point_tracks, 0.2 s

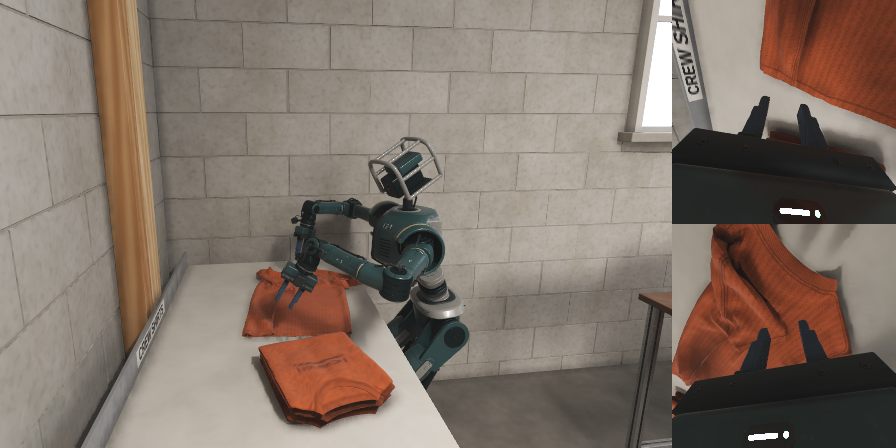R -158 131 2118, -23 97 8, 47 4 88, 40. L -166 251 1547, -51 85 16, 86 48 18, 40. Base. Camera 1527, 0 -97 -23
0: (305.6, 226.3, 2.108)
1: (295.8, 252.6, 2.091)
2: (303.1, 252.4, 2.144)
10: (302.2, 269.6, 1.527)
11: (291.9, 304.4, 1.552)
12: (275.8, 296.1, 1.542)
base: (0.000, 0.000, 0.000)

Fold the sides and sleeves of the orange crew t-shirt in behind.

0: (299.1, 227.1, 2.102)
1: (287.7, 252.9, 2.090)
2: (297.2, 253.1, 2.141)
10: (302.3, 269.6, 1.527)
11: (292.0, 304.4, 1.552)
12: (275.8, 296.1, 1.542)
